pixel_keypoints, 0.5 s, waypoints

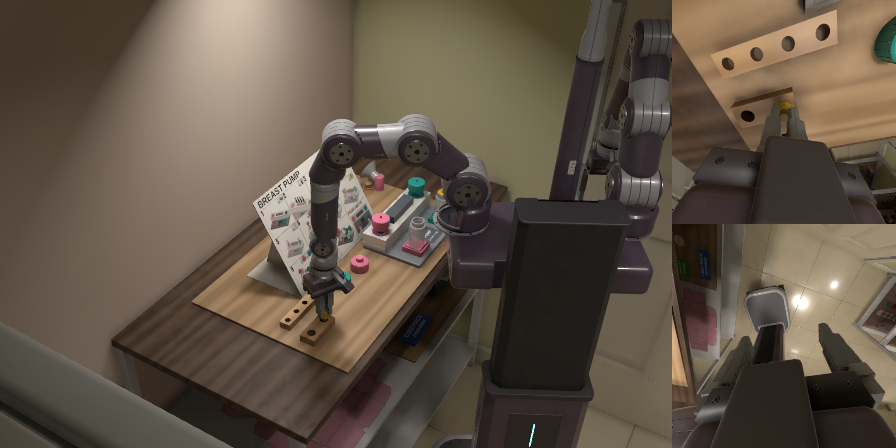R 694 -78 2014, 0 81 58, 100 3 -4, 94. L -31 222 1986, 0 81 58, 85 -31 43, 13. Base. Camera 2250, 0 -81 -58

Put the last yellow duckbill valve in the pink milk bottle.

R771395500 L498524518503576516494581518 B500500500
